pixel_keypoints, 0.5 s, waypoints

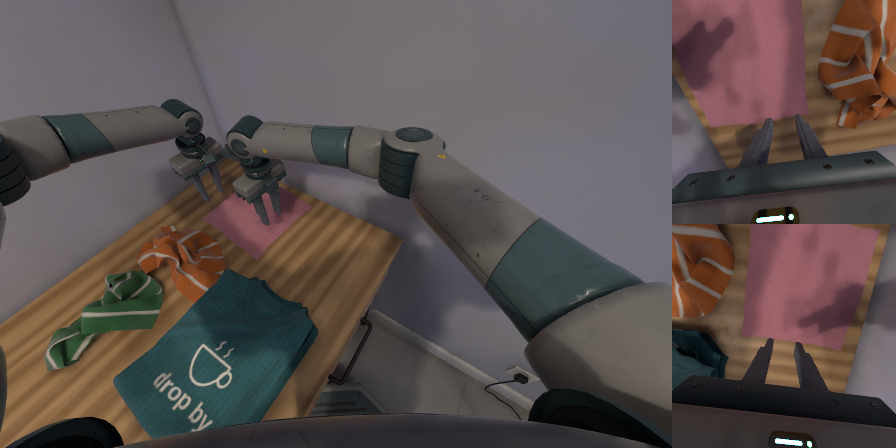R -187 -25 764, -1 61 79, 58 -64 50, 39. L -383 -98 822, -10 56 83, -59 63 -50, 41. Base. Head -3 52. Camera 1480, 0 -61 -79

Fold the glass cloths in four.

R434451565435501559448483556 L383404597385450589399435585 B500500500
